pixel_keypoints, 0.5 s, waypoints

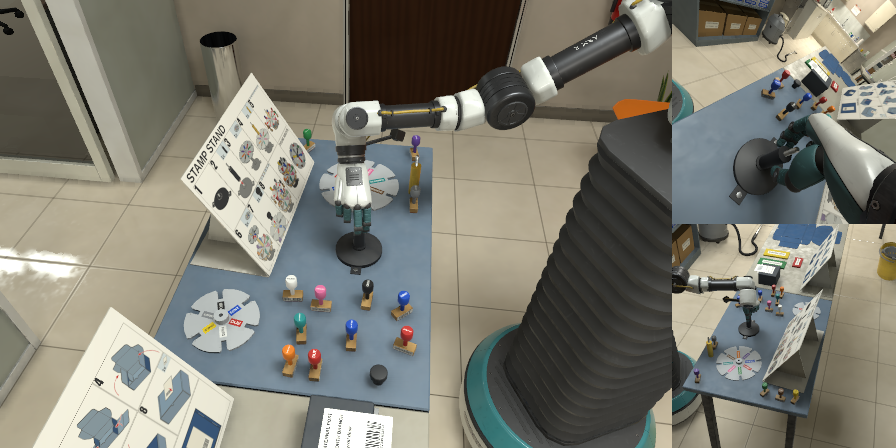R 53 -5 1126, 1 71 71, 6 71 -71, 29, tips 15 25 124, 24 69 125, 6 69 125, -10 40 66, -22 39 59. Base. Camera 888, -1 -71 -71

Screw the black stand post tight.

R525434500526488494520503505t501512498i499492499m500494499r500500500l500500500 B500500500
